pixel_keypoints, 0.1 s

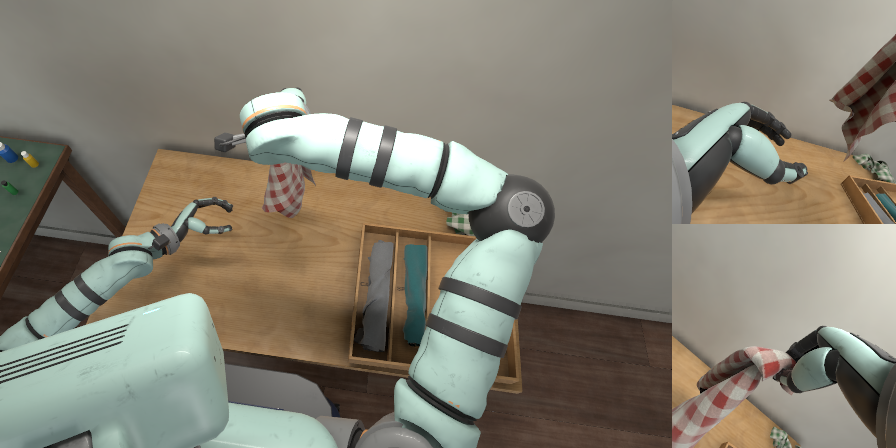R -70 -156 705, 0 28 96, 13 -95 28, 0, tips 12 40 102, 17 47 105, 3 44 104. L -233 -14 921, 94 8 34, 9 89 -45, 36, tips 13 -15 105, 17 -64 105, 4 -64 105. Base. Camera 985, 3 -47 -88

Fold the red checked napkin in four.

R445290494454363495457348495t504521488i500481491m501493496 L334491498395510495394472497t500501500i500499500
